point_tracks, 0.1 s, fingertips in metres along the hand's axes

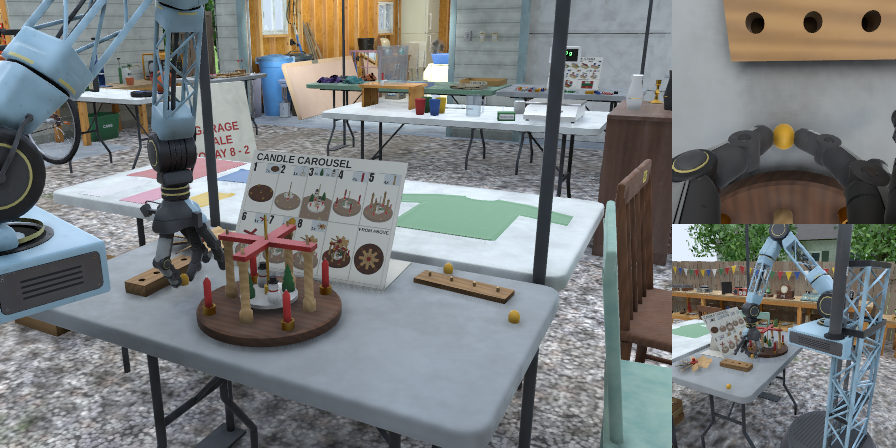R -339 112 1410, 1 95 30, 51 -26 82, 18, tips 0 -22 175, 30 107 170, 0 19 177, -30 99 174. Base. Camera 578, -1 -95 -30
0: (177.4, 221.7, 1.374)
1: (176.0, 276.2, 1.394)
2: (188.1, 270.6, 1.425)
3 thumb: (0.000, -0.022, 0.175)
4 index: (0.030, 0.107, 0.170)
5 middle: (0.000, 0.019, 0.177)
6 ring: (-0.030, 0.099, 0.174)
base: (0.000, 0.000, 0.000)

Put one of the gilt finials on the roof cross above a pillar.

0: (182.2, 203.2, 1.353)
1: (183.0, 257.8, 1.379)
2: (190.5, 254.6, 1.398)
3 thumb: (0.000, -0.013, 0.173)
4 index: (0.030, 0.102, 0.173)
5 middle: (0.000, 0.007, 0.173)
6 ring: (-0.030, 0.095, 0.176)
